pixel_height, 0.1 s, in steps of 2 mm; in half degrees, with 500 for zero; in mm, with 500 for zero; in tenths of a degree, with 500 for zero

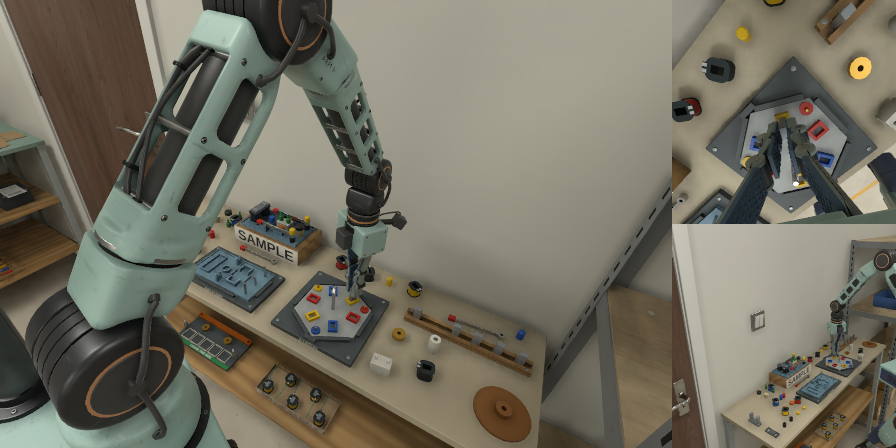R 74 559 575, 0 100 -1, 50 -1 -87, 9. Base. Camera 1467, 3 56 83, 100 -6 0

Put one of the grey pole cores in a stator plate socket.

R353286453500500499491 B500500500
